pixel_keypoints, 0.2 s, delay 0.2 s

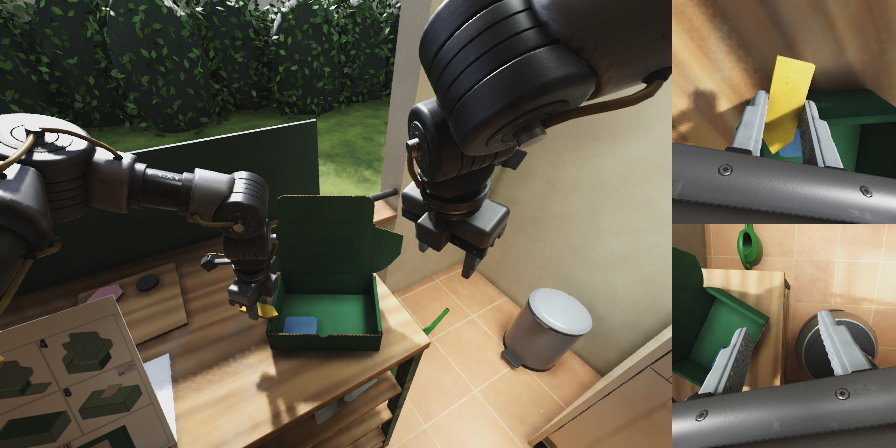R 158 45 420, 23 61 76, 67 46 -58, 60. L -171 184 643, -9 76 64, 31 -59 74, 29. Base. Head 3 39. Camera 1510, 0 -78 -63

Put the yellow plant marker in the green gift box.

R614462501 L470568492469616476467627509 B500500500 E500500
